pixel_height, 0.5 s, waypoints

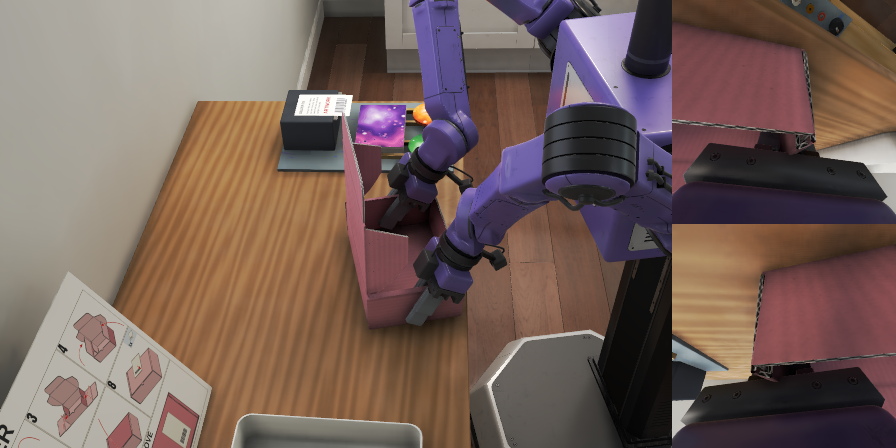R 27 955 1032, -54 84 -1, 11 6 -99, 16. L 61 954 800, -50 86 -14, 16 -6 -98, 15. Base. Camera 980, -5 68 73, 100 7 0

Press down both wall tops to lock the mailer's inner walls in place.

R384221009502502504496 L412312025498500501495 B500500500
